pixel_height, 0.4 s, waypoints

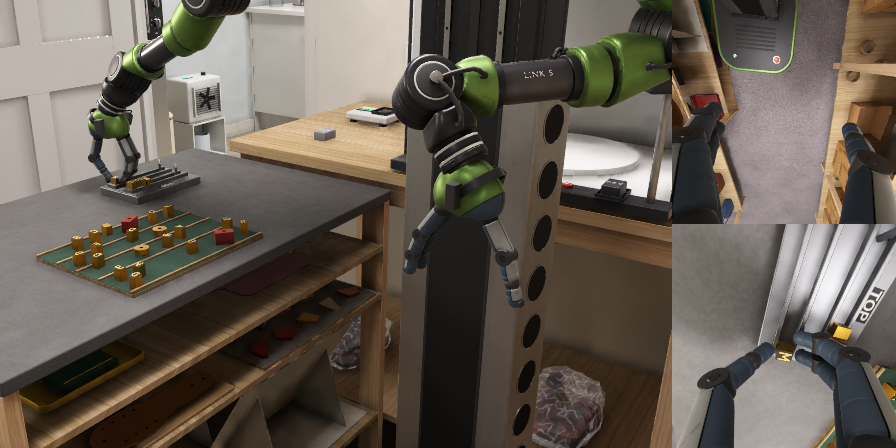R -488 487 1577, 6 100 -4, 97 -7 -22, 22, tips 0 -20 146, 12 19 146, -12 19 147. L 161 394 846, 0 100 0, 73 0 -68, 126, tips 0 75 145, 12 -74 147, -12 -74 147. Base. Camera 533, 0 36 93, 100 0 0

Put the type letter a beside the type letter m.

R115165066500500500501t500500500i500500500m500499500 L462276139500500500500 B500500500
